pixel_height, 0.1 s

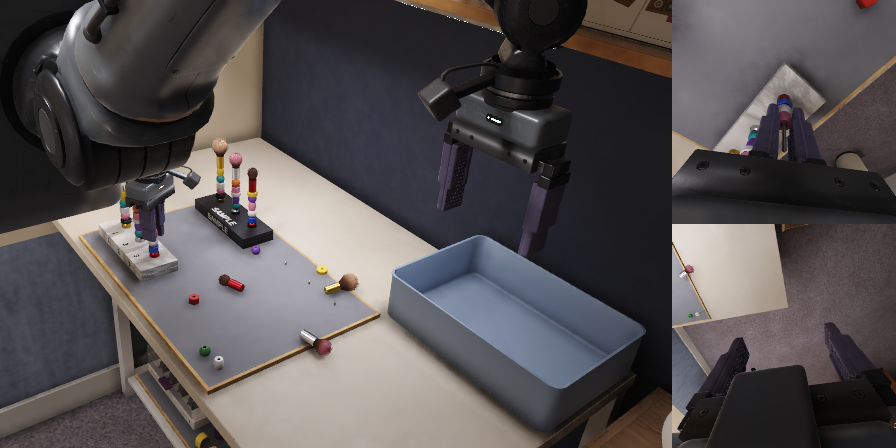R 176 306 573, 0 100 0, 63 0 -78, 94. L -318 699 1153, -1 100 0, -36 0 -93, 16. Base. Camera 792, 4 49 87, 100 -7 0

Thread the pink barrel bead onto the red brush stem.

R489217485 L152231091500500499522 B500500500
